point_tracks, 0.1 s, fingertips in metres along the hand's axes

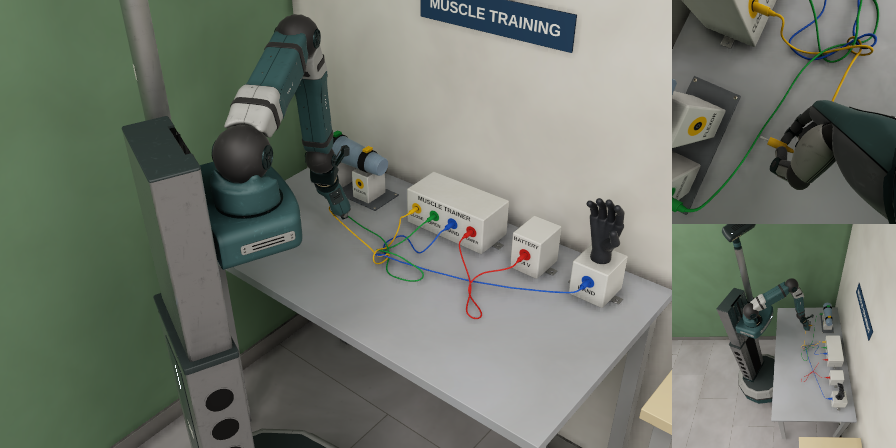R -6 -53 2153, -18 11 98, 50 86 0, 0, tips 18 35 106, 19 56 107, 6 45 63. Base. Camera 1228, -6 -82 -56
0: (340.9, 198.3, 2.036)
1: (331.0, 201.0, 2.154)
2: (334.7, 207.3, 2.153)
3 thumb: (0.018, 0.035, 0.106)
4 index: (0.019, 0.056, 0.107)
5 middle: (0.006, 0.045, 0.063)
base: (0.000, 0.000, 0.000)

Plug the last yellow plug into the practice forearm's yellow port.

0: (344.4, 194.4, 2.054)
1: (334.3, 197.7, 2.171)
2: (337.9, 203.9, 2.171)
3 thumb: (0.019, 0.039, 0.105)
4 index: (0.020, 0.052, 0.106)
5 middle: (0.006, 0.045, 0.062)
